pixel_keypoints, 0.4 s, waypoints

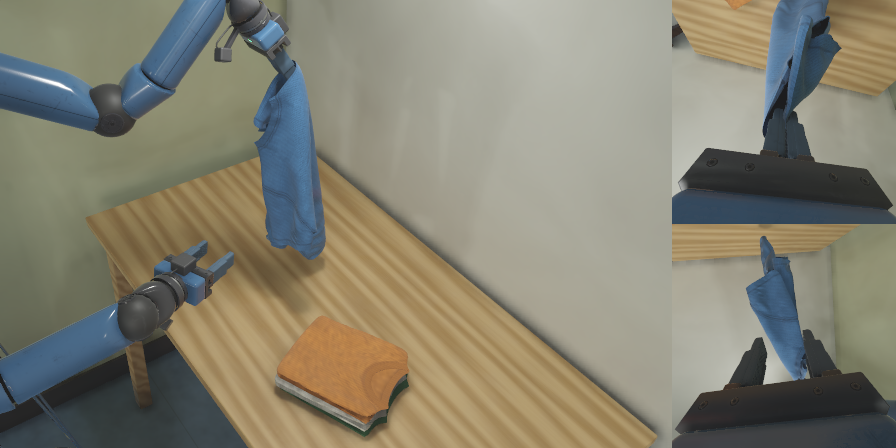R -231 59 1335, 46 -43 78, -88 -35 33, 50. L -90 -291 1357, 46 58 68, -53 -43 73, 6. Base. Camera 2016, 6 -77 -64

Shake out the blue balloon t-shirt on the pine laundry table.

R339592500 L419204500450272498455277501
